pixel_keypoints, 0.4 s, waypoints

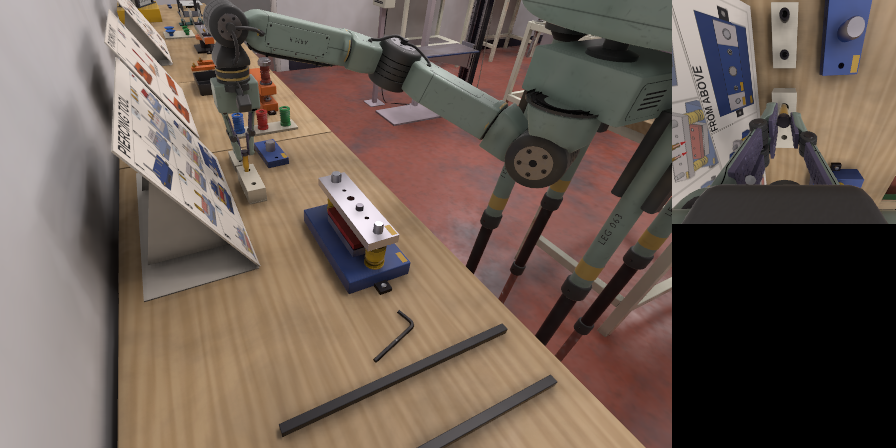R -205 -170 796, -4 77 64, 91 -24 34, 16. Base. Camera 477, 3 -77 -64

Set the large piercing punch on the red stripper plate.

R404274446406363455415361449 B500500500
